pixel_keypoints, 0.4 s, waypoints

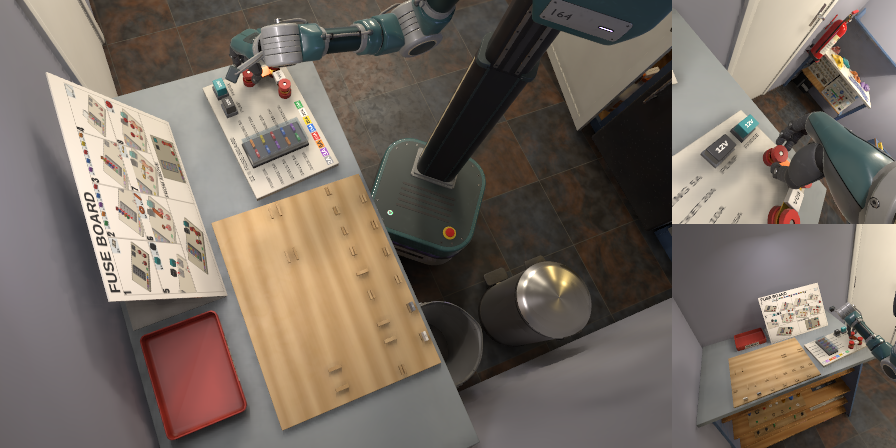R -194 -341 1135, -8 30 95, -64 -75 18, 26, tips 16 26 124, 25 68 126, 6 68 126, -10 42 56, -22 42 51. Base. Camera 1045, 8 -31 -95

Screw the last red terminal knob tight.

R408219501425273507400270495t499494500i499506500m500506500r500498506l501496505 B500500500
